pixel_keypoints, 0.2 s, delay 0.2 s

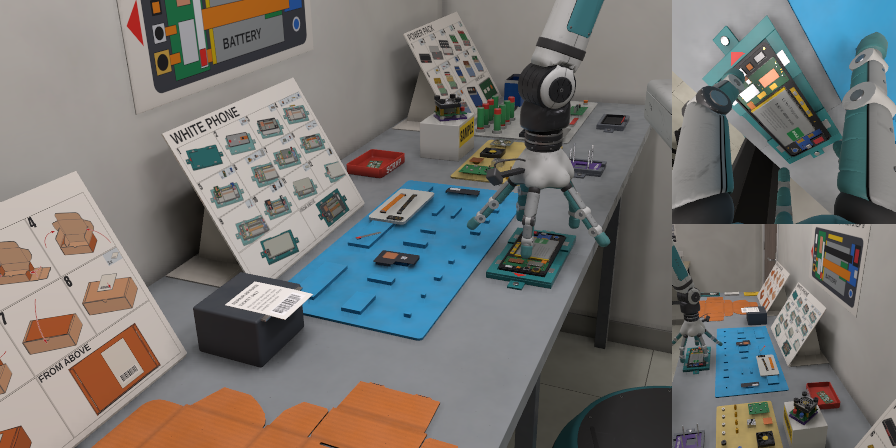R 349 10 1260, 6 92 39, 47 -37 80, 143, tips 0 -81 149, 107 -35 135, 46 64 149, -46 64 150, -112 -37 130. Base. Camera 576, -6 -92 -39

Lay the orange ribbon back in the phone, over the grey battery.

R703409500686539495711480505t500493498i505499496m507509497r493509497l500500500 B500500500
